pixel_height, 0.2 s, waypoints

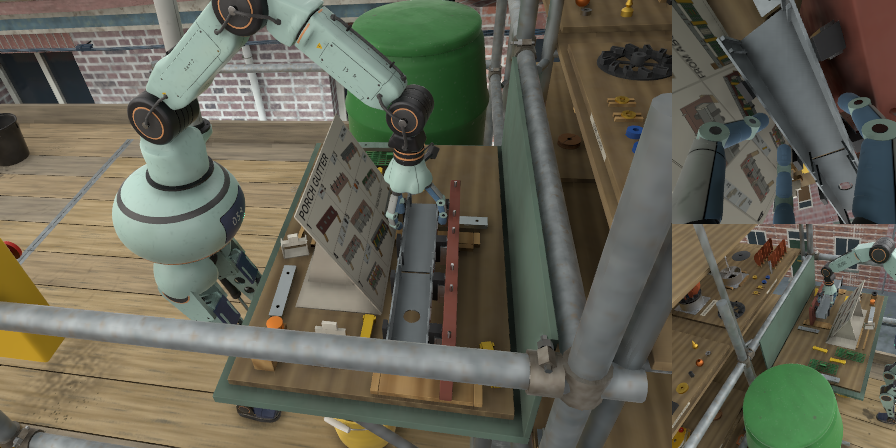R 76 711 834, -4 100 1, 33 2 -94, 72, tips 0 -28 147, 64 37 147, -25 15 147. Base. Camera 879, -7 65 76, 99 11 0

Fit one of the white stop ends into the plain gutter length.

R406214171500500500498t500503500i498499500m503498500 B500500500
